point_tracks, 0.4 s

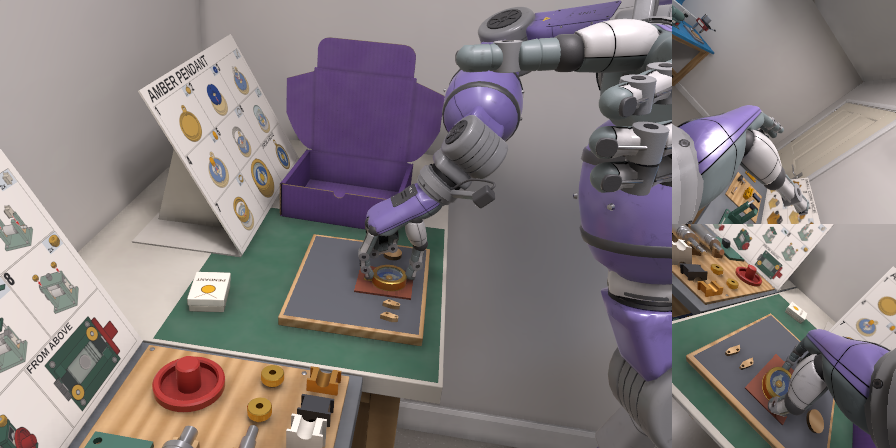R 80 71 926, -4 88 48, -100 -1 -7, 31, tips 15 15 125, 15 76 125, 6 45 63, -10 43 56. L 103 -72 313, -94 14 -32, -35 -43 83, 96, tips 15 12 123, 21 -106 124, 4 -106 125, -13 -107 122. Base. Camera 540, 5 -88 -48
0: (395.3, 198.8, 0.869)
1: (404.7, 270.5, 0.928)
2: (371.4, 270.3, 0.925)
3: (0.015, 0.015, 0.125)
4: (0.015, 0.076, 0.125)
5: (0.006, 0.045, 0.063)
6: (-0.010, 0.043, 0.056)
10: (713.5, 67.1, 0.351)
11: (476.5, 57.6, 0.361)
12: (621.6, 114.7, 0.265)
13: (0.015, 0.012, 0.123)
14: (0.021, -0.106, 0.124)
15: (0.004, -0.106, 0.125)
16: (-0.013, -0.107, 0.122)
base: (0.000, 0.000, 0.000)

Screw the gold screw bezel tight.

0: (396.2, 199.2, 0.870)
1: (396.3, 275.9, 0.916)
2: (379.6, 265.2, 0.939)
3: (0.016, 0.027, 0.123)
4: (0.016, 0.064, 0.123)
10: (713.3, 66.9, 0.351)
11: (476.1, 57.2, 0.361)
12: (621.1, 114.4, 0.265)
